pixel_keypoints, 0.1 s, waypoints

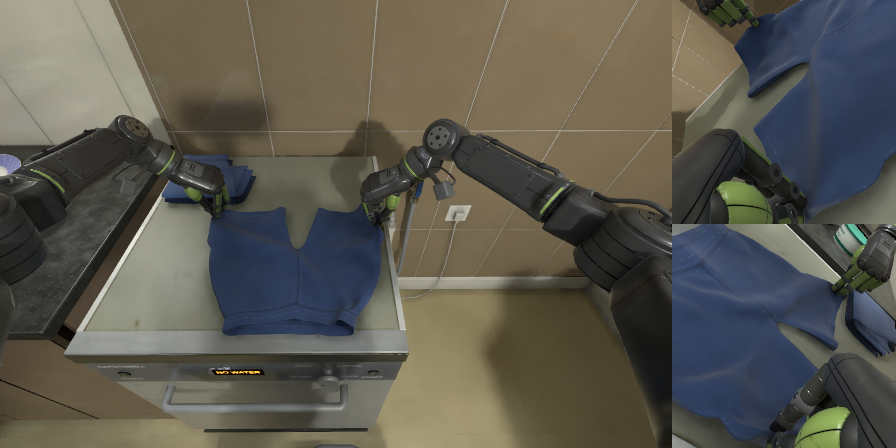R 89 -7 662, 0 66 75, -100 -2 2, 0, tips 14 39 125, 17 52 126, 6 45 63, -10 43 56, -22 42 51. L -282 -32 704, -1 61 79, -100 4 -4, 0, tips 16 -40 126, 25 -49 125, 8 -49 126, -10 -43 56, -22 -41 51. Base. Head 0 46. Camera 529, 0 -69 -72

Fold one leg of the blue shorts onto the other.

R539441519539502516530502517t507541477i509461475m500500500r500500500l501499500 L356425496371480499379479500t501474490i495511495m497512494r500501500l501501502 B500500500 E500501
